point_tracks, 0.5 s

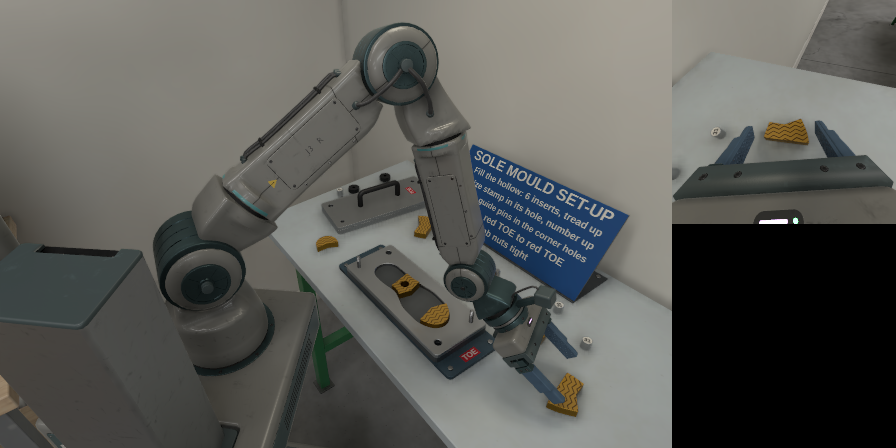R 371 244 722, 68 73 2, -55 54 -64, 87. Base. Camera 711, -9 -80 -59
0: (511.3, 318.8, 0.720)
1: (567.5, 348.1, 0.756)
2: (552.9, 397.3, 0.688)
base: (0.000, 0.000, 0.000)

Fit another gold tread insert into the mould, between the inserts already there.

0: (513.4, 334.1, 0.733)
1: (568.3, 361.7, 0.771)
2: (554.8, 411.5, 0.702)
